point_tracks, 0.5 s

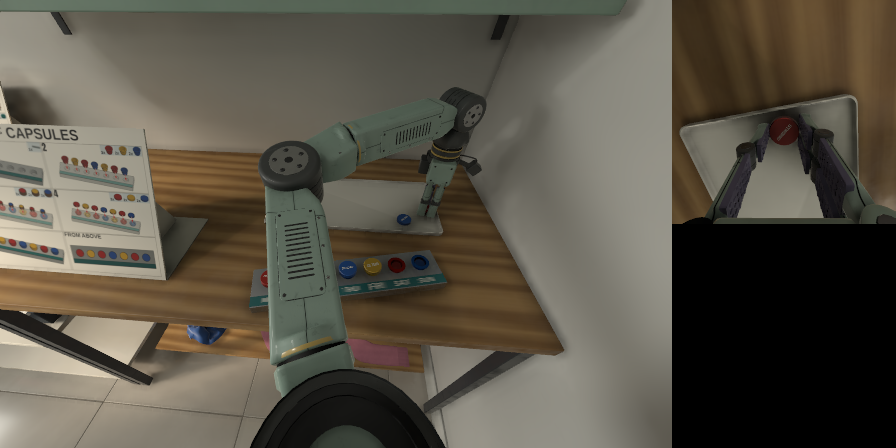R 246 -52 651, 0 71 70, -28 67 -68, 35. Base. Head 6 45. Camera 1247, 0 -71 -70
0: (439.6, 164.6, 0.567)
1: (426.4, 197.7, 0.670)
2: (425.9, 210.3, 0.632)
base: (0.000, 0.000, 0.000)
head: (0.105, 0.777)

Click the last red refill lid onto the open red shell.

0: (443.0, 150.6, 0.514)
1: (427.7, 192.8, 0.606)
2: (428.1, 197.6, 0.592)
